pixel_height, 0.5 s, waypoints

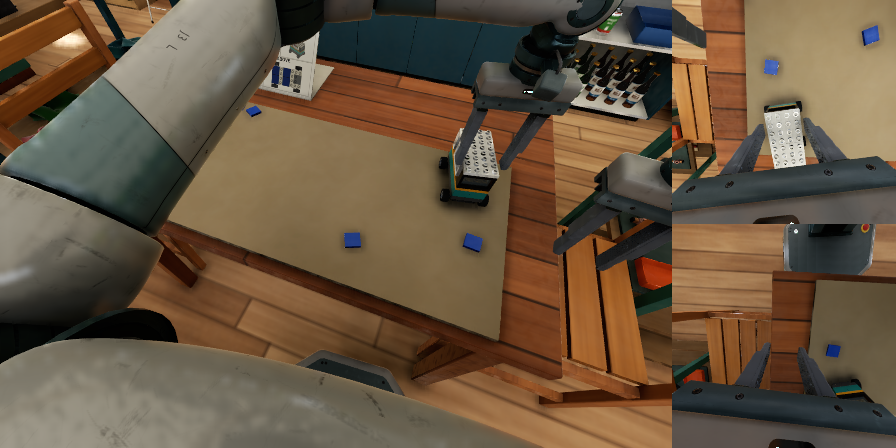R 384 402 207, 0 100 0, -89 0 45, 50. L 276 390 400, 0 100 0, -99 0 17, 72. Base. Camera 515, 0 84 55, 100 0 0

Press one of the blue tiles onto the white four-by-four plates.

R497239058500500500500 L449122175500487500478 B500500500
